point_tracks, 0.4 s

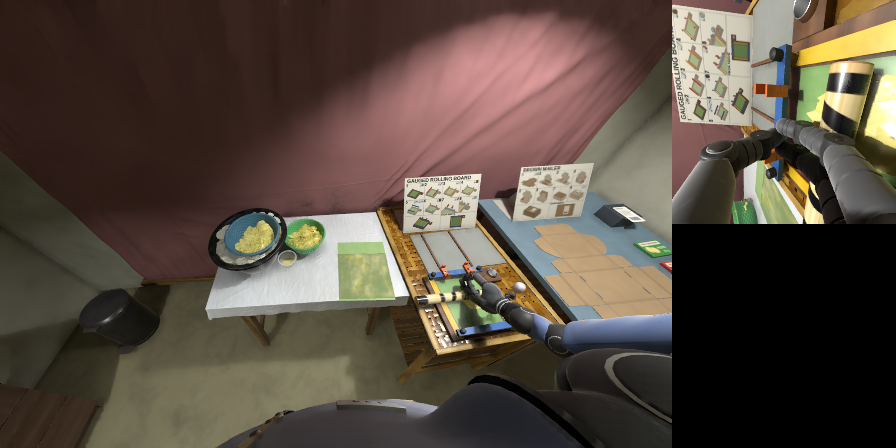R 551 245 948, -12 -21 97, 9 97 22, 0, tips 0 -12 176, 15 -1 175, -15 -1 175. Base. Camera 937, 0 -70 -71
0: (487.2, 295.6, 0.832)
1: (465.3, 278.7, 0.946)
2: (465.1, 283.0, 0.950)
3: (0.000, -0.012, 0.176)
4: (0.015, -0.001, 0.175)
5: (-0.015, -0.001, 0.175)
base: (0.000, 0.000, 0.000)

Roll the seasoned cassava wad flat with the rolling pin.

0: (483.2, 293.2, 0.853)
1: (462.4, 275.4, 0.965)
2: (462.0, 279.6, 0.971)
3: (0.000, -0.011, 0.175)
4: (0.015, 0.008, 0.178)
5: (-0.015, 0.008, 0.178)
